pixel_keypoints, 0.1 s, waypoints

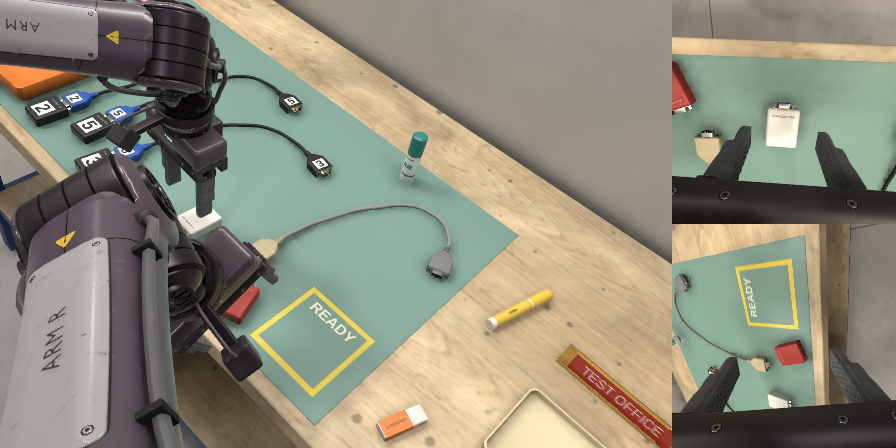R -108 88 636, 14 30 94, -70 71 -11, 89. L -201 -45 820, -15 65 74, -68 -62 40, 63. Camera 684, 15 -66 -74

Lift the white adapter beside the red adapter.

R356599516 L350357512336431510370484510
